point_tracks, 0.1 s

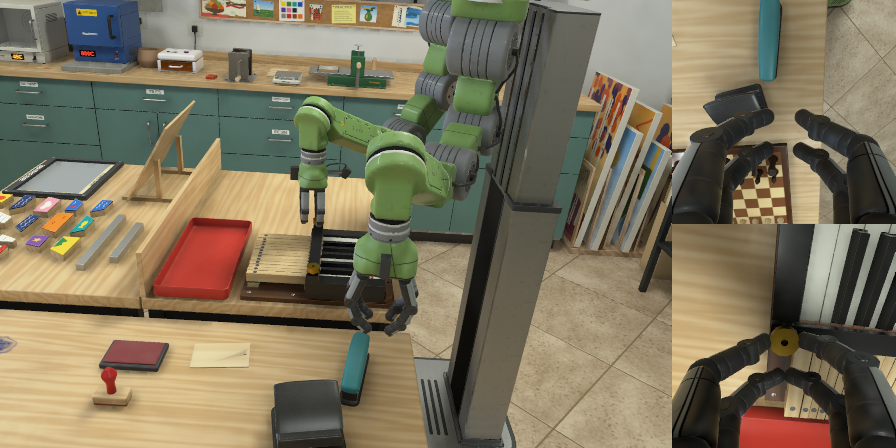R -61 -13 1341, -5 90 44, 11 45 -89, 21, tips 19 -18 146, 18 19 147, -18 7 143, -18 -7 143. L 66 147 846, -5 89 45, 99 10 -8, 18, tips 19 17 147, 18 -17 146, -18 -17 146, -18 17 146. Base. Camera 677, 6 -89 -45
0: (311.9, 171.6, 1.288)
1: (309.5, 213.9, 1.359)
2: (310.7, 221.2, 1.323)
3: (0.019, -0.018, 0.146)
4: (0.018, 0.019, 0.147)
5: (-0.018, 0.007, 0.143)
6: (-0.018, -0.007, 0.143)
10: (385.3, 250.7, 0.793)
11: (390.3, 319.6, 0.845)
12: (365.5, 316.8, 0.848)
13: (0.019, 0.017, 0.147)
14: (0.018, -0.017, 0.146)
15: (-0.018, -0.017, 0.146)
16: (-0.018, 0.017, 0.146)
base: (0.000, 0.000, 0.000)

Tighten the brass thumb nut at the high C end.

0: (312.4, 170.4, 1.296)
1: (312.8, 214.1, 1.361)
2: (308.4, 218.1, 1.339)
3: (0.019, -0.010, 0.143)
4: (0.018, 0.004, 0.142)
5: (-0.018, 0.005, 0.143)
6: (-0.018, -0.006, 0.143)
10: (385.2, 250.6, 0.793)
11: (390.3, 319.6, 0.845)
12: (365.5, 316.8, 0.848)
13: (0.019, 0.018, 0.146)
14: (0.018, -0.018, 0.146)
16: (-0.018, 0.018, 0.146)
